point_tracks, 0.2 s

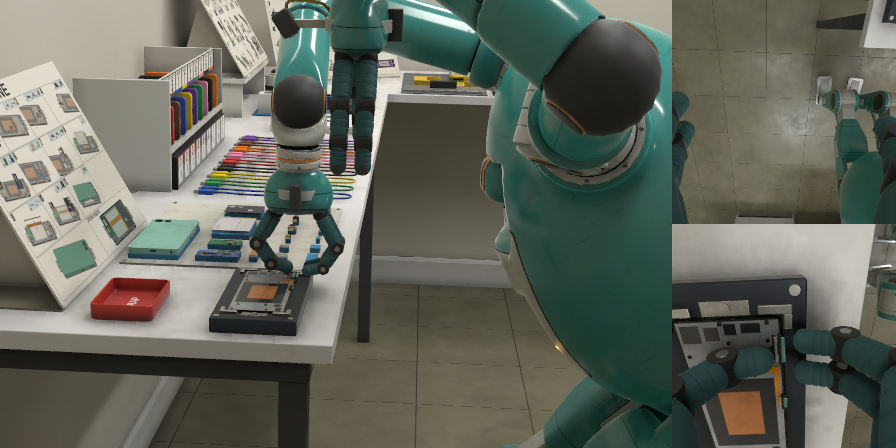R -51 68 1512, -2 96 27, 100 3 -6, 12, tips 0 -15 129, 12 14 131, -12 14 130. L 20 -80 1106, -2 96 26, 9 -26 96, 126, tips 0 75 145, 12 -74 147, -12 -74 147. Base. Camera 1251, 2 -96 -26
0: (297.5, 186.6, 1.480)
1: (284.9, 272.6, 1.513)
2: (308.9, 273.5, 1.511)
3: (0.000, -0.015, 0.129)
4: (0.012, 0.014, 0.131)
5: (-0.012, 0.014, 0.130)
10: (358.2, 19.4, 1.074)
11: (359.9, 129.1, 1.176)
12: (349.4, 157.6, 1.036)
13: (0.000, 0.075, 0.145)
14: (0.012, -0.074, 0.147)
15: (-0.012, -0.074, 0.147)
base: (0.000, 0.000, 0.000)

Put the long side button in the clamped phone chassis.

0: (297.5, 183.1, 1.479)
1: (284.8, 269.3, 1.512)
2: (308.9, 270.2, 1.510)
3: (0.000, -0.015, 0.130)
10: (357.9, 19.3, 1.074)
11: (359.6, 129.0, 1.176)
12: (349.1, 157.5, 1.036)
